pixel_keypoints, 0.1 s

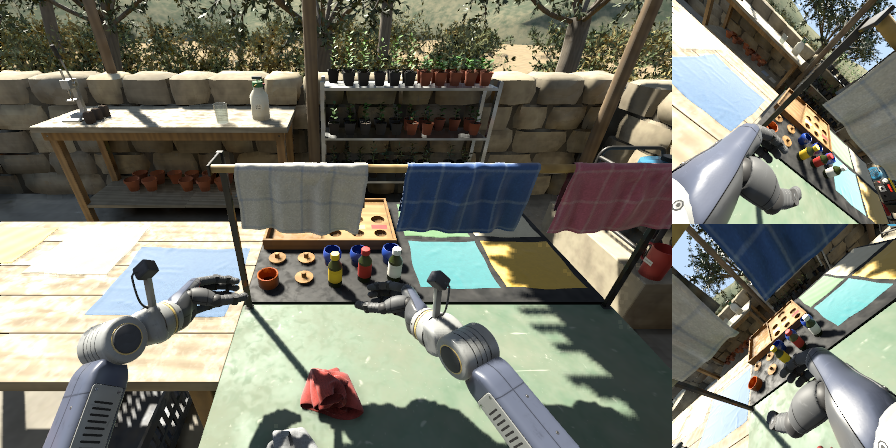R 66 153 693, -88 4 48, 45 -28 85, 50, tips 15 14 124, 21 79 125, 4 80 126, -13 80 121, -28 82 109. L -203 135 682, 85 3 53, 51 25 -83, 50, tips 15 -14 124, 21 -79 125, 4 -80 125, -13 -80 122, -28 -82 109. Base. Head 0 32. Camera 1523, 0 -85 -53

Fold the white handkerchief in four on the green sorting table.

R583611501520609514534590503t500500500i500500500r500500500l500500500 L340601505408599514398581504t500500500i500500500m500500500r500500500l500500500 B500500500 E500501
